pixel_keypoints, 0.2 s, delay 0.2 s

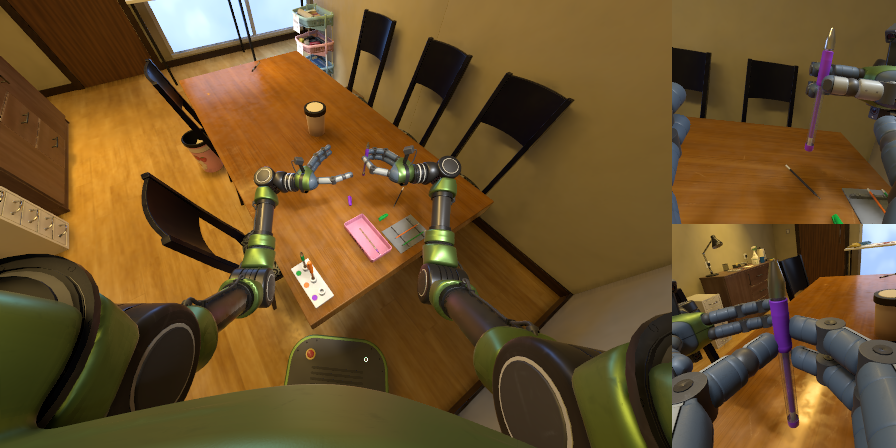R 102 -212 713, -85 -45 28, 53 -69 49, 5, tips 0 -11 145, 12 11 146, -12 10 146. L 4 -200 729, 87 -49 11, 47 71 -53, 126, tips 0 72 146, 12 -72 147, -12 -72 147. Base. Camera 741, 0 -54 -84

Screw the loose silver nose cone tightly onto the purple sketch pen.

R566421500530401503532397497t500516493i500488495m500489495 L467436501509424502489396513t500496499i500504500m500505499 B500500500
